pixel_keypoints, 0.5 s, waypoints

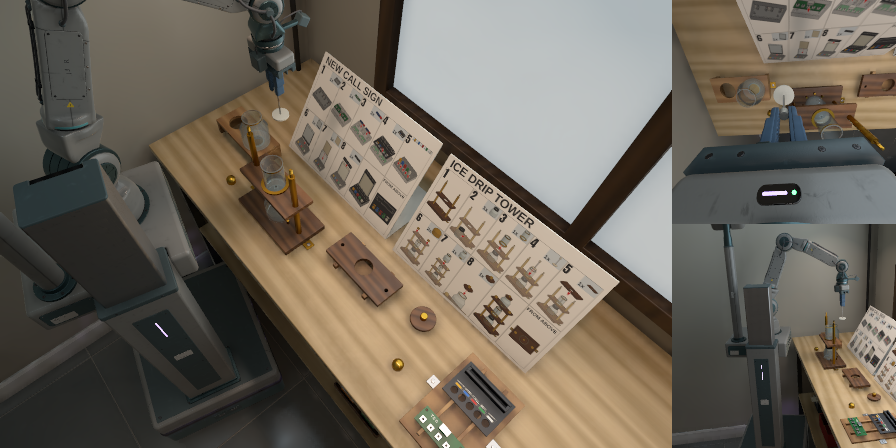R -140 -320 1136, 2 52 85, 66 64 -41, 12. Base. Camera 1095, -1 -54 -84

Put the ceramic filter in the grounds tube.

R421293402426353410433363412 B500500500
